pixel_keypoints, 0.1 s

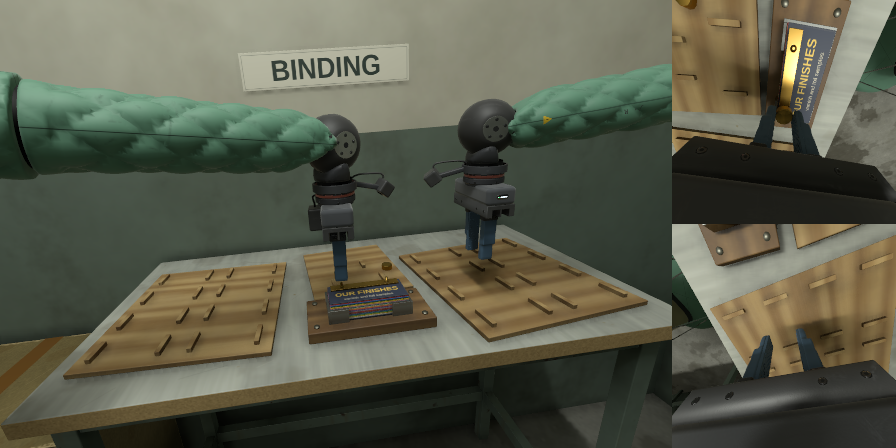R 258 43 575, 7 95 31, -12 -30 95, 34. L 8 78 543, 7 95 30, 3 30 -95, 23. Camera 331, -7 -95 -30

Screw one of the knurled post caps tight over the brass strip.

R645436500649542500633526500 L498467501503576507503562495
